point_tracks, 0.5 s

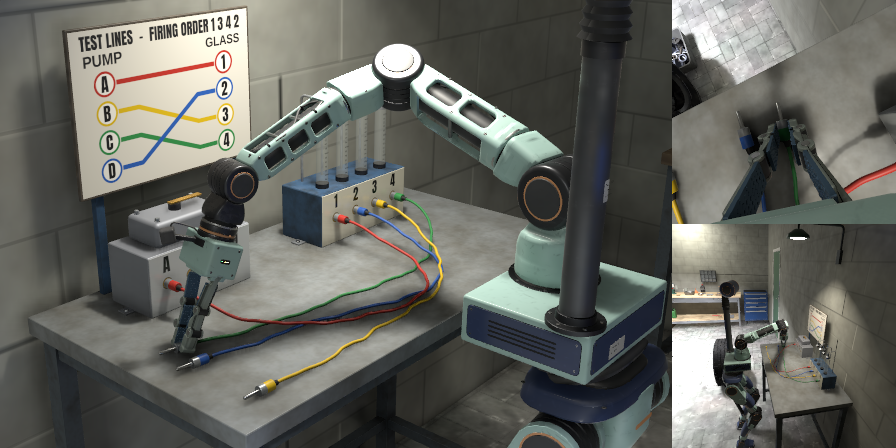R -255 193 1596, -30 95 12, -60 -28 75, 17. Base. Camera 1627, 0 -94 -35
0: (204.5, 270.1, 1.582)
1: (189.7, 340.8, 1.582)
2: (179.3, 332.6, 1.610)
base: (0.000, 0.000, 0.000)

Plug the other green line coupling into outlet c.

0: (204.7, 251.1, 1.566)
1: (185.6, 319.8, 1.576)
2: (181.0, 315.1, 1.593)
